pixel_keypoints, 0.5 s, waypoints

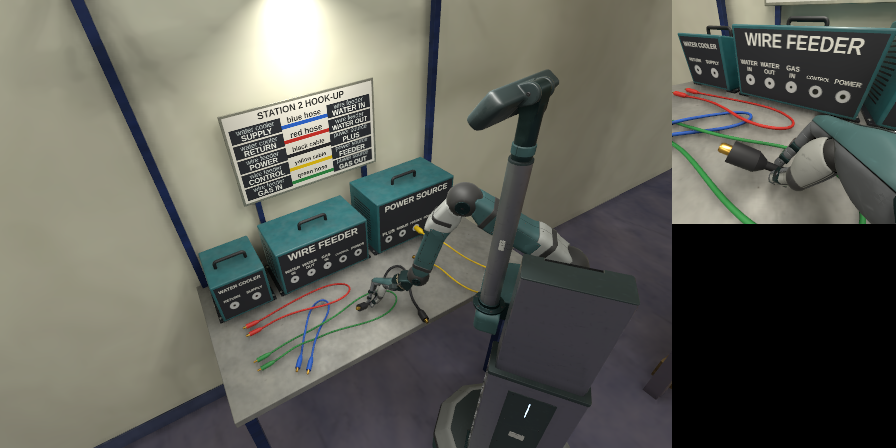R 134 300 1408, -43 86 28, -49 -48 73, 1, tips 14 34 126, 16 55 127, 7 45 63. Base. Camera 1977, -10 -80 -59

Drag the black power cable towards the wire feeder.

R549585511533623506530617506t505532486i506470485m500500500 B500500500
